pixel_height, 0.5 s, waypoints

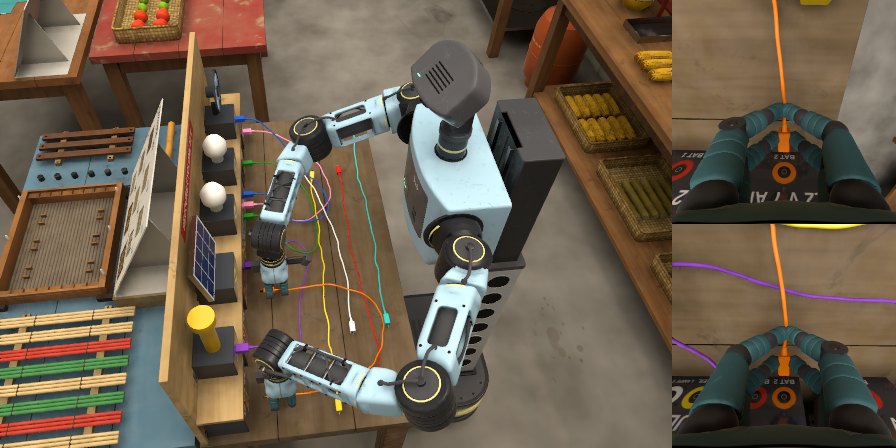R -152 1183 716, 0 100 0, 13 0 -99, 0, tips 19 -2 130, 19 7 132, -19 11 130, -19 -11 131. L -120 1181 441, 0 100 1, 12 1 -99, 0, tips 19 4 129, 19 -5 130, -19 -11 131, -19 12 131. Base. Camera 1229, 0 79 62, 100 0 0

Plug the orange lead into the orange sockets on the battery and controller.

R270288045500500500500t500533472i500452450m500454458r500546457 L275394047500500500500t500470477i500543456m500548456r500452456 B500501500
